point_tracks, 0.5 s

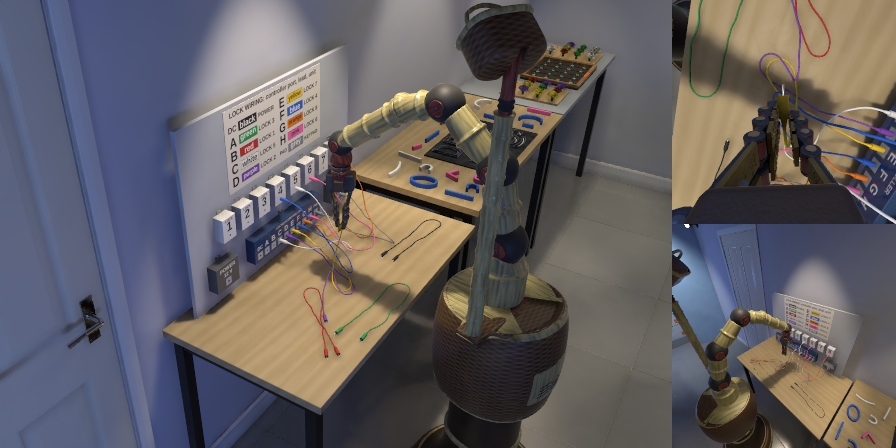R 17 -8 2291, 0 89 46, -98 -8 17, 10. Base. Camera 1453, 1 -84 -54
0: (340.0, 187.7, 2.236)
1: (344.6, 220.9, 2.288)
2: (335.6, 220.1, 2.293)
base: (0.000, 0.000, 0.000)

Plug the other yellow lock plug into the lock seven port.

0: (345.0, 168.5, 2.304)
1: (344.4, 201.4, 2.355)
2: (340.8, 199.2, 2.368)
